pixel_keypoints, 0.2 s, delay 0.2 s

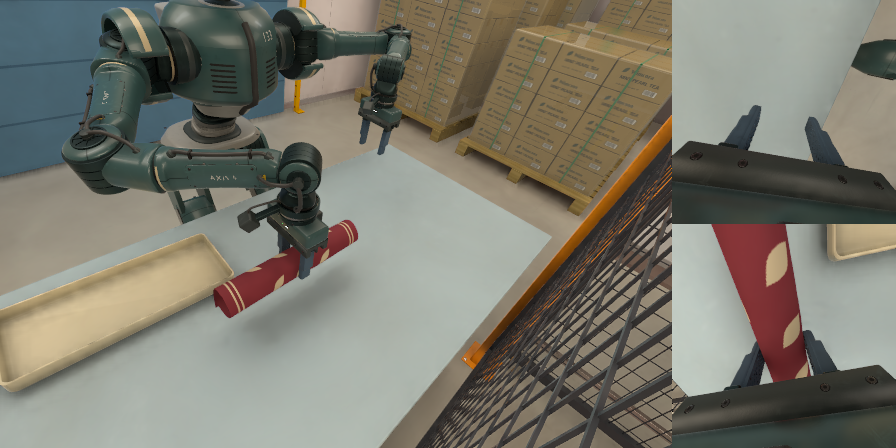R -79 72 632, -13 74 66, -68 -55 48, 50. L 105 -229 967, -14 74 65, -69 -55 47, 60. Base. Camera 570, 14 -74 -65

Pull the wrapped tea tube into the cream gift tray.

R395492443409583451390550450 L544320500 B500500500
